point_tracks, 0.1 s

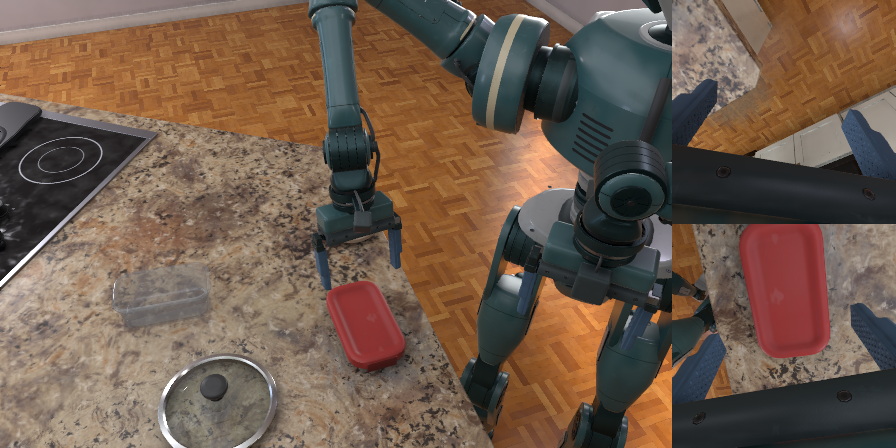R 41 74 973, 11 87 47, -93 26 -26, 110. L 285 113 722, 2 75 67, 89 29 -35, 110. Camera 821, -2 -75 -67
0: (352.8, 202.9, 0.916)
1: (396.7, 258.1, 0.990)
2: (322.4, 281.0, 0.956)
10: (602.6, 245.7, 0.642)
11: (632.4, 338.1, 0.699)
12: (520.1, 299.8, 0.744)

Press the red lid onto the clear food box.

0: (354.2, 208.1, 0.923)
1: (397.8, 265.1, 0.993)
2: (321.8, 284.1, 0.965)
10: (602.3, 246.0, 0.642)
11: (632.2, 338.3, 0.699)
12: (519.9, 300.0, 0.745)
